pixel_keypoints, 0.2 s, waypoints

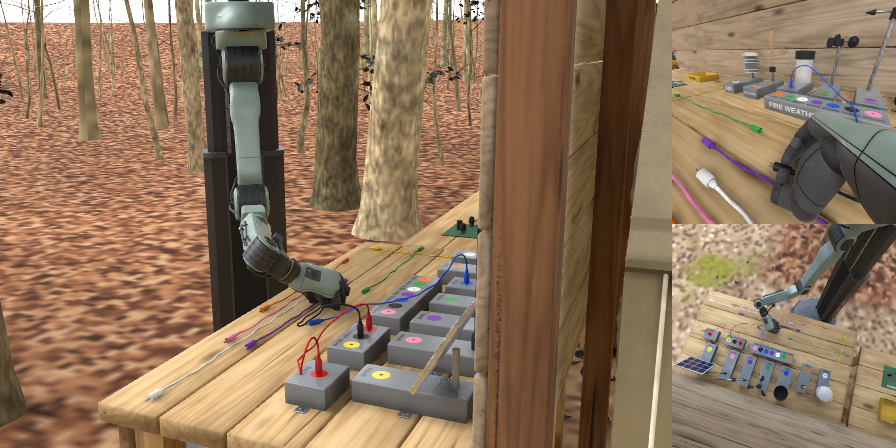R -15 204 1882, 18 67 72, 98 -5 -20, 1, tips 22 40 129, 24 68 131, 8 52 90, -13 48 79. Base. Camera 625, -2 -97 -23

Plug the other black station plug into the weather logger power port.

R484571500490613499496613500t501508496i502492496m500500496r500500496 B500500500
